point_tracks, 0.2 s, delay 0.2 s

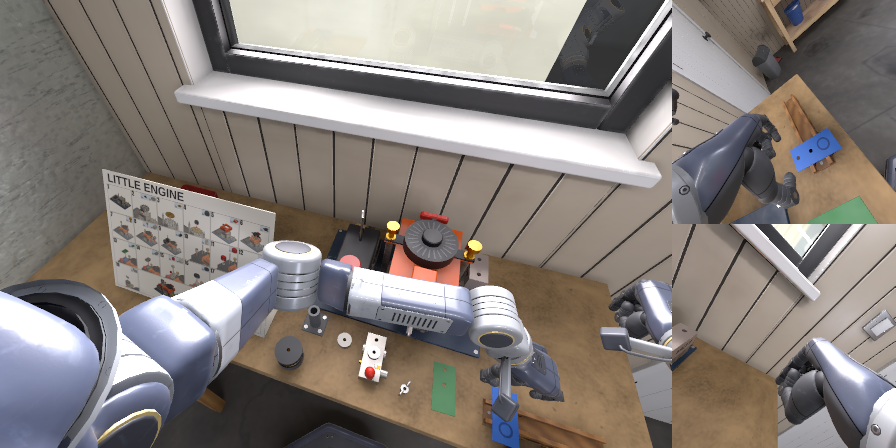R 489 146 530, 19 31 93, 39 -90 22, 0, tips 21 44 80, 17 48 125, 6 44 74, -10 40 66, -22 38 60. L 321 302 556, -1 65 76, -96 -23 18, 33, tips 15 -14 109, 15 -81 110, 6 -43 74, -10 -40 66, -22 -39 60. Base. Camera 687, 0 -65 -76
0: (674.5, 301.9, 0.418)
1: (615.0, 312.3, 0.527)
2: (617.1, 301.4, 0.532)
3: (0.021, 0.044, 0.080)
4: (0.017, 0.048, 0.125)
5: (0.006, 0.044, 0.074)
6: (-0.010, 0.040, 0.066)
7: (-0.022, 0.038, 0.060)
10: (546.3, 369.8, 0.464)
11: (495.4, 383.6, 0.560)
12: (526.3, 393.1, 0.551)
13: (0.015, -0.014, 0.109)
14: (0.015, -0.081, 0.110)
15: (0.006, -0.043, 0.074)
16: (-0.010, -0.040, 0.066)
17: (-0.022, -0.039, 0.060)
base: (0.000, 0.000, 0.000)

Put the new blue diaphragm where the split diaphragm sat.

0: (674.0, 301.8, 0.418)
1: (614.8, 312.2, 0.527)
2: (616.8, 301.2, 0.532)
5: (0.006, 0.044, 0.075)
10: (552.4, 371.8, 0.465)
11: (501.6, 385.1, 0.562)
12: (532.5, 394.8, 0.551)
16: (-0.010, -0.040, 0.065)
17: (-0.022, -0.040, 0.059)
